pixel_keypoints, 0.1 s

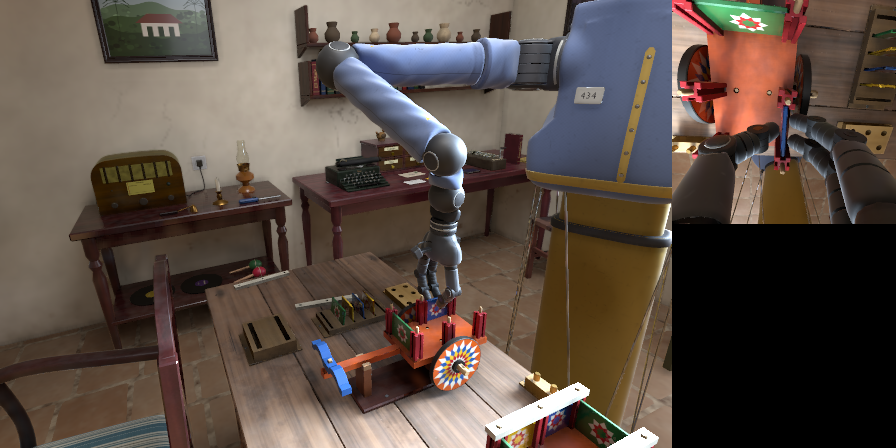R 248 180 975, 2 92 39, -42 -34 84, 11, tips 0 -17 177, 15 16 178, -15 16 178. Base. Camera 676, -4 -94 -34

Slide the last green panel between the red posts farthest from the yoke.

R603542500602611503596603497t500500500i500500500m500500500 B500500500
